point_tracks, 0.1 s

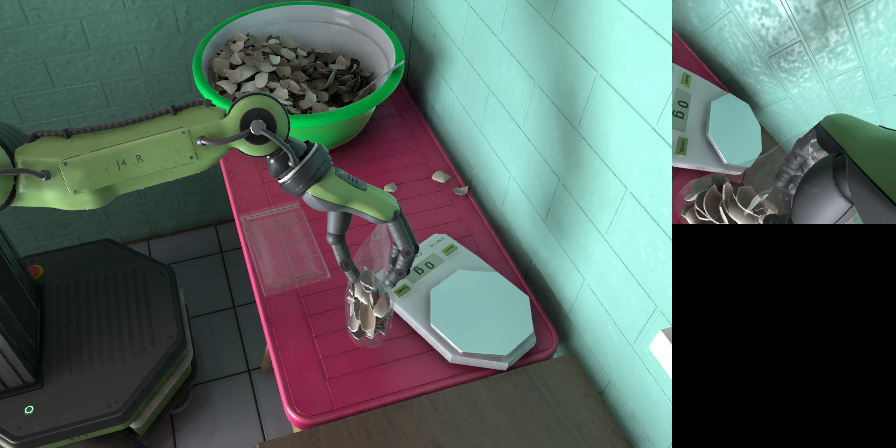R 43 56 761, 12 93 35, 99 -12 -3, 28, tips 16 26 124, 21 69 125, 4 70 125, -13 66 122. Camera 1460, -1 -67 -74
0: (360.4, 173.7, 0.720)
1: (351.0, 272.4, 0.762)
2: (391.2, 267.8, 0.761)
3: (0.016, 0.026, 0.124)
4: (0.021, 0.069, 0.125)
5: (0.004, 0.070, 0.125)
6: (-0.013, 0.066, 0.122)

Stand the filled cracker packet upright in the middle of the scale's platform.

0: (359.9, 173.9, 0.720)
1: (357.5, 271.8, 0.762)
2: (383.7, 268.7, 0.761)
3: (0.016, 0.032, 0.122)
4: (0.021, 0.065, 0.124)
5: (0.004, 0.067, 0.124)
6: (-0.013, 0.063, 0.122)
